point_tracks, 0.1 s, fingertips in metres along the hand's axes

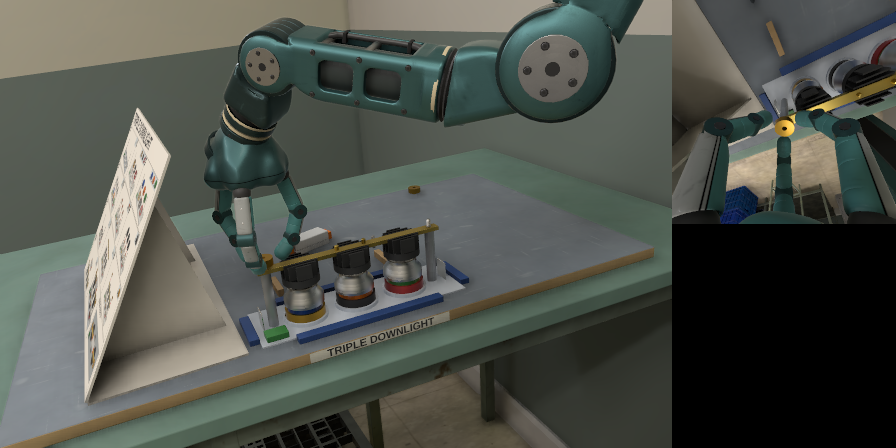R -91 36 716, 11 92 36, 82 12 -55, 32, tips 0 -25 152, 21 12 152, -21 12 153. Base. Camera 1219, -11 -93 -36
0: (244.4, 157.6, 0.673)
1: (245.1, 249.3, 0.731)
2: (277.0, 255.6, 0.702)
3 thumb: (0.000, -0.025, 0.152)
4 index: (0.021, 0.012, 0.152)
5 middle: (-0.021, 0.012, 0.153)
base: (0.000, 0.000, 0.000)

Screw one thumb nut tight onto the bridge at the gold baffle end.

0: (244.3, 157.4, 0.674)
1: (248.1, 249.7, 0.729)
2: (273.9, 255.1, 0.704)
3 thumb: (0.000, -0.020, 0.152)
4 index: (0.017, 0.010, 0.152)
5 middle: (-0.016, 0.009, 0.153)
